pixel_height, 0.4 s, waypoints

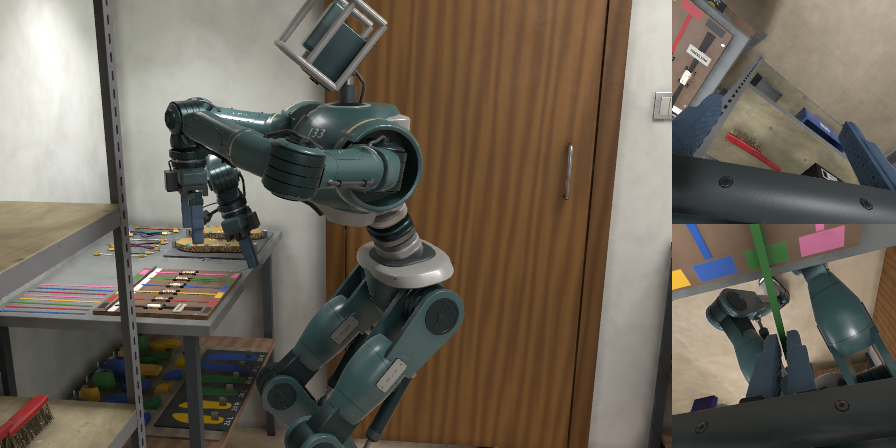R -199 518 1603, 30 95 -5, 13 1 99, 7. L -270 351 1288, 0 100 0, 34 0 -94, 110. Base. Camera 582, 0 26 97, 100 0 0

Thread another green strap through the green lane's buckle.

R258266051501500502500 B500500500
